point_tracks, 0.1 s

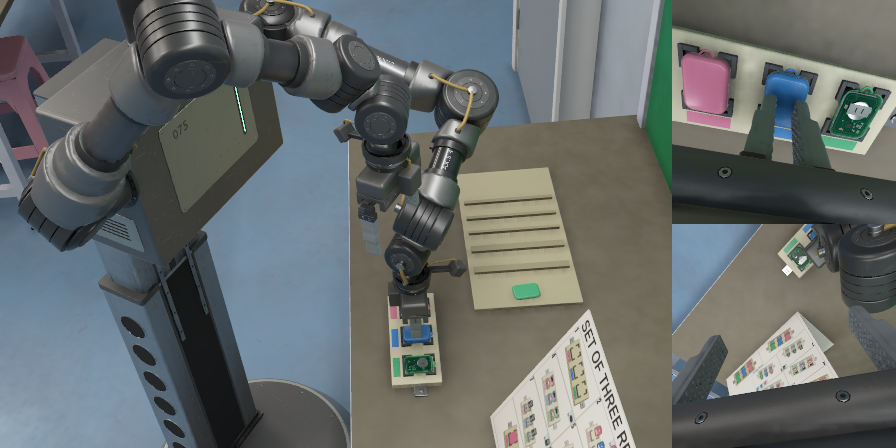R 87 -4 1357, 11 73 68, 52 -62 59, 110. L 151 194 1696, 11 73 68, -1 68 -73, 16. Camera 1349, -11 -73 -68
0: (386.8, 158.9, 1.276)
1: (371.1, 248.1, 1.319)
2: (412.4, 194.4, 1.396)
10: (411.7, 282.3, 1.615)
11: (415.4, 332.9, 1.683)
12: (414.3, 318.5, 1.709)

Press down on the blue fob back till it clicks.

10: (412.0, 285.4, 1.620)
11: (415.7, 335.7, 1.689)
12: (414.6, 321.3, 1.715)
